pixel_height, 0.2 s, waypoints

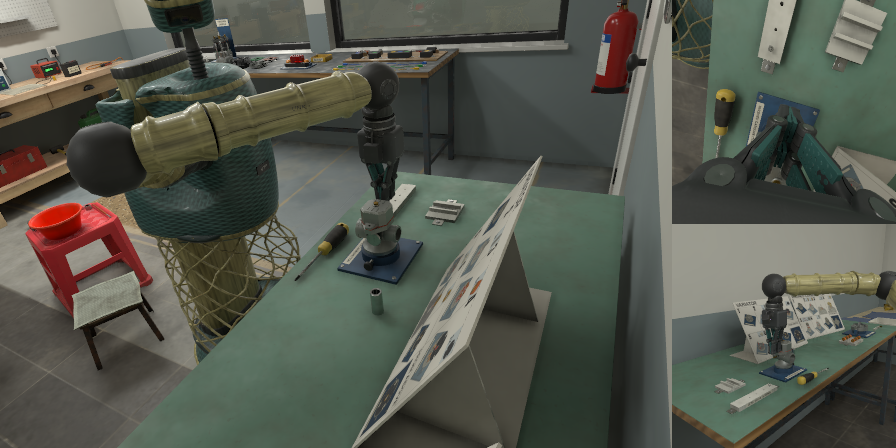R 46 454 860, 0 100 0, 87 0 -49, 0. Camera 574, -7 51 86, 99 13 0

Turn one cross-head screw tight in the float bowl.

R385195118500500500500
